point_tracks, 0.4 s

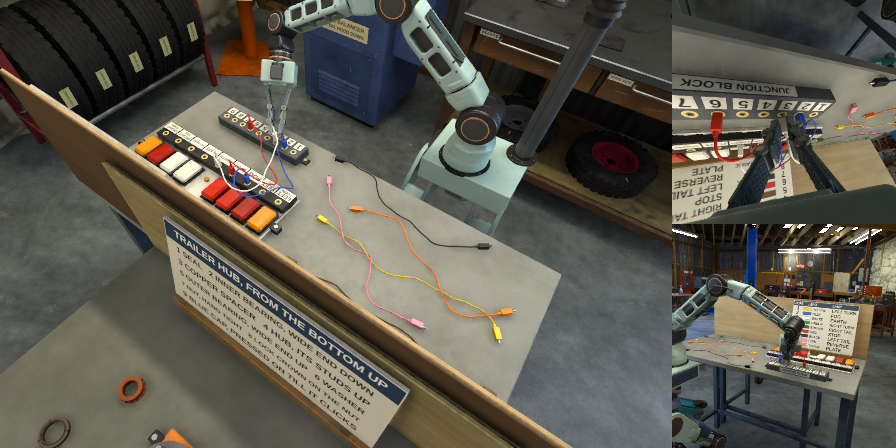R -175 -280 1146, -9 98 17, 99 10 -4, 12. Base. Camera 836, 3 -59 -81
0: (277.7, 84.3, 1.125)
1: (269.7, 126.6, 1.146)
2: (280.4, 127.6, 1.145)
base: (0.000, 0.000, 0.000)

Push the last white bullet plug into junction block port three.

0: (278.4, 87.6, 1.133)
1: (272.6, 129.7, 1.155)
2: (279.3, 130.3, 1.154)
